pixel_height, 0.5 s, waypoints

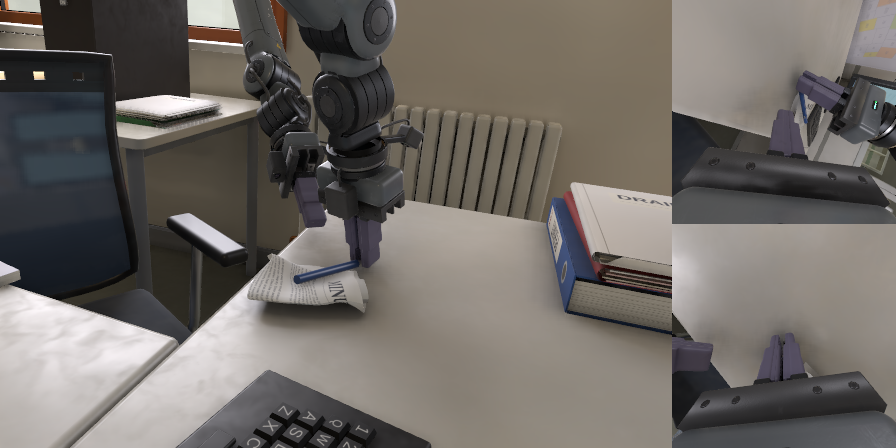R 57 268 596, 16 97 20, 78 0 -63, 7. L -12 250 666, 30 53 -79, 19 -85 -50, 0. Base. Camera 291, 3 36 93, 100 -7 0

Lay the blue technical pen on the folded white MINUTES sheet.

R361253023501501499501 L313216040 B500500500
